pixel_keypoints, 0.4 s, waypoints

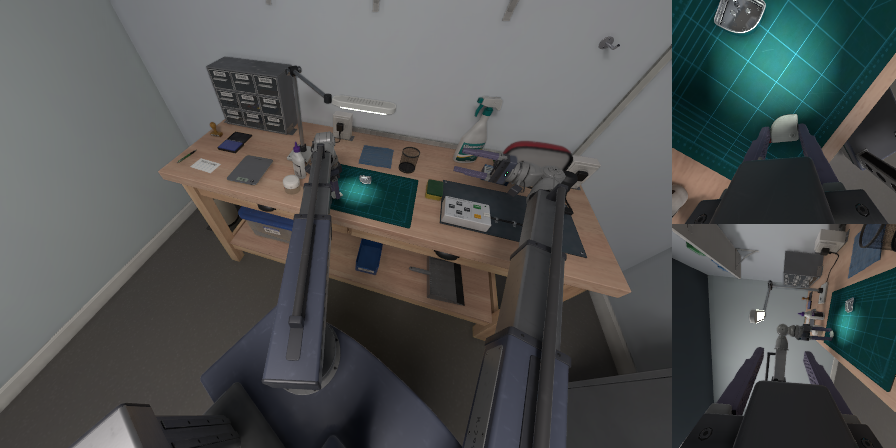R 401 -202 750, -92 -30 24, 0 63 78, 58. L -2 -134 998, 16 64 76, 38 67 -64, 41. Camera 720, 0 -63 -78

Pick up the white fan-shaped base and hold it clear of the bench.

R656406535621378532612409529 L514406491531443467529434467
